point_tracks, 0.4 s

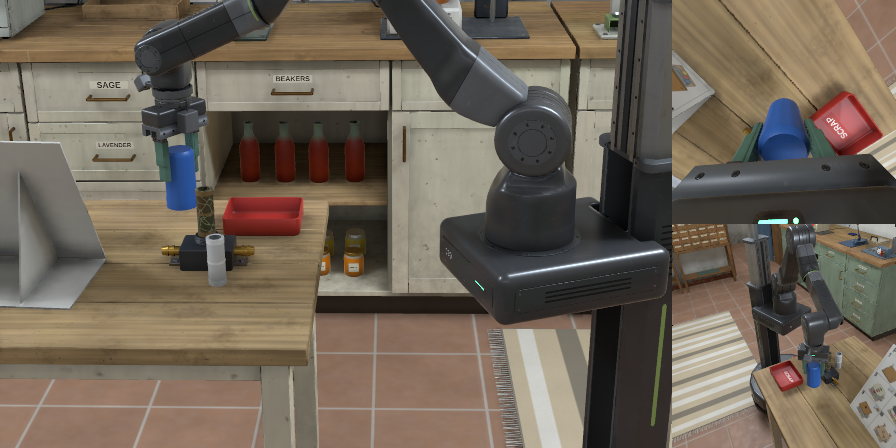R -277 -96 1975, 3 92 38, 65 -30 70, 54. Camera 798, -2 -92 -38
0: (172.6, 103.0, 1.930)
1: (162.3, 174.5, 1.950)
2: (193.6, 163.1, 2.001)

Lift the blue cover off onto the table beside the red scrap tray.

0: (174.1, 115.1, 1.938)
1: (165.6, 185.1, 1.962)
2: (192.6, 175.1, 2.006)
